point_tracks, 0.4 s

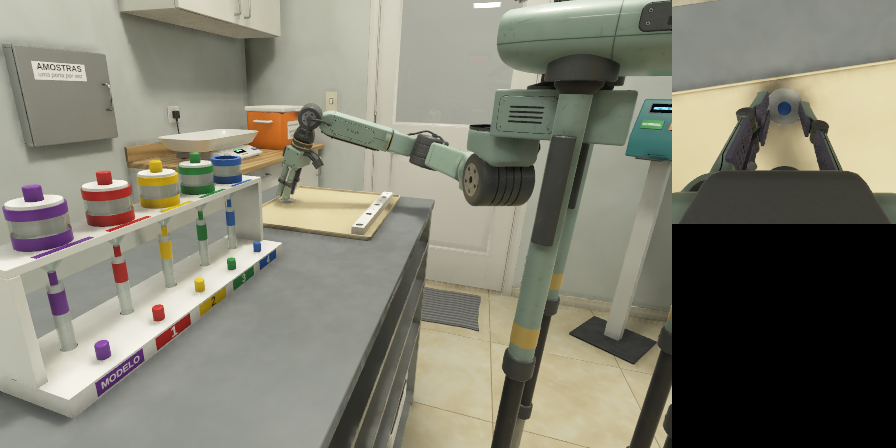R -154 -109 1254, -32 84 44, 45 -27 85, 38. Base. Camera 343, 2 -95 -32
0: (297.5, 154.7, 1.202)
1: (282.0, 190.9, 1.230)
2: (292.0, 187.3, 1.279)
base: (0.000, 0.000, 0.000)

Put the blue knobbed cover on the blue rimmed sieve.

0: (297.5, 155.2, 1.203)
1: (282.0, 191.2, 1.231)
2: (292.0, 187.6, 1.280)
